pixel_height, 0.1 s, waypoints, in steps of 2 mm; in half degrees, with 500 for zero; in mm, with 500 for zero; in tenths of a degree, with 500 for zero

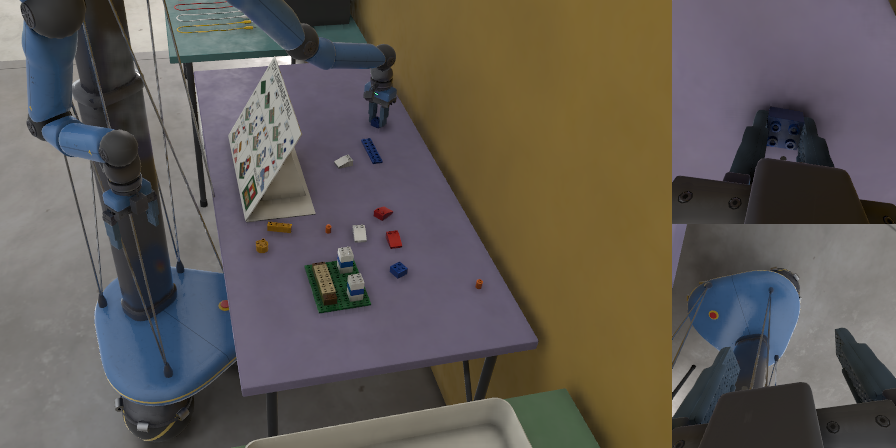R -411 1040 1178, 0 100 0, -62 0 -79, 94. L 184 1189 1924, 0 100 0, 79 0 -62, 31. Base. Camera 1969, 3 65 76, 100 -4 0

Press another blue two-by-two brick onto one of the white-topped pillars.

R134230464 L377115397500500500470 B500500500
